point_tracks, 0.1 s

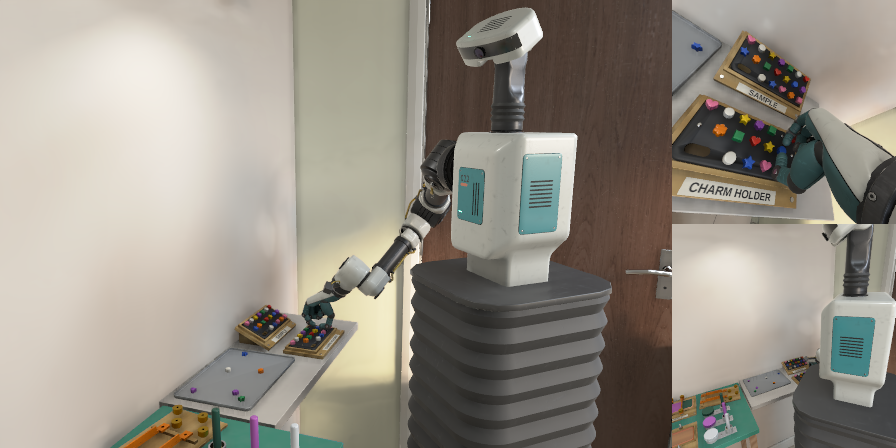R -55 311 1538, -4 98 21, -85 -14 51, 6, tips 18 31 106, 18 59 108, 6 44 69, -10 40 62, -22 39 56. Base. Camera 1445, 0 -98 -19
0: (317.7, 289.0, 1.513)
1: (320.1, 328.3, 1.532)
2: (312.9, 326.2, 1.545)
3: (0.018, 0.031, 0.106)
4: (0.018, 0.059, 0.108)
5: (0.006, 0.044, 0.069)
6: (-0.010, 0.040, 0.062)
7: (-0.022, 0.039, 0.056)
base: (0.000, 0.000, 0.000)

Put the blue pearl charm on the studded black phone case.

0: (316.7, 285.3, 1.510)
1: (320.2, 325.0, 1.527)
2: (311.4, 322.5, 1.543)
3: (0.018, 0.028, 0.106)
4: (0.017, 0.065, 0.108)
5: (0.006, 0.043, 0.072)
6: (-0.010, 0.040, 0.064)
7: (-0.022, 0.039, 0.058)
